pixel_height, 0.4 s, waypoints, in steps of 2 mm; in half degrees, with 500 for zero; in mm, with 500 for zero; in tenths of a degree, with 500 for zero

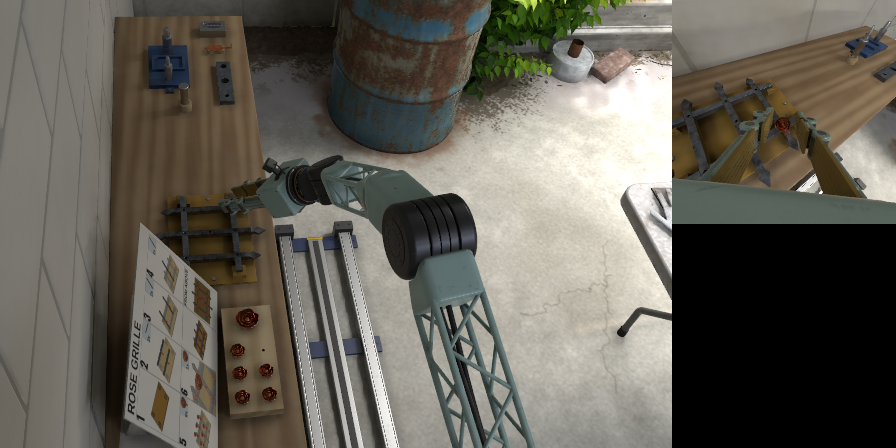R -96 1377 1194, -64 67 37, 50 0 86, 43. Base. Camera 2185, 9 77 63, 99 -11 0

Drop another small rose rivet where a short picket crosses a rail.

R234208415500500500500
